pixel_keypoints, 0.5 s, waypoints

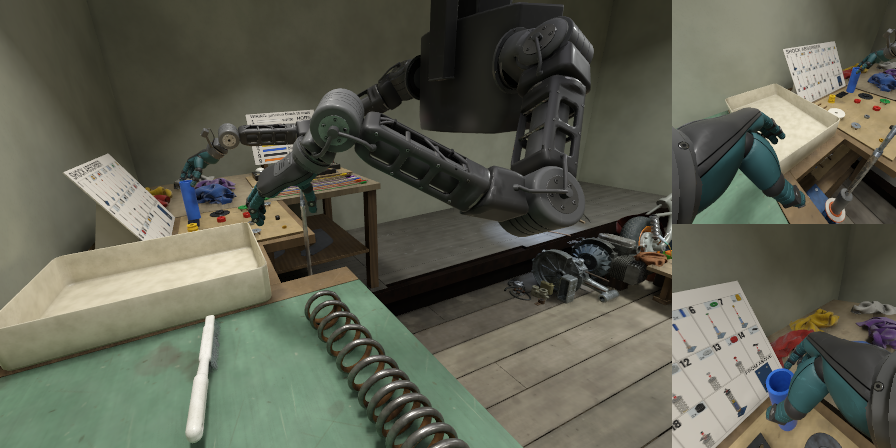R -529 -148 1135, -32 93 -17, -78 -16 60, 41, tips 15 8 125, 15 86 126, 6 43 74, -10 40 66. L -95 -29 619, 3 64 77, 100 -8 2, 84, tips 15 3 124, 21 -96 126, 4 -96 126, -12 -97 122. Base. Camera 1182, -7 -94 -35

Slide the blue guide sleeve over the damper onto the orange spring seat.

R365393501355439504348437498t500505500i500494500m500500500r500500499 L439403500475473500425479500t500500500i500500500m500500500 B500500500
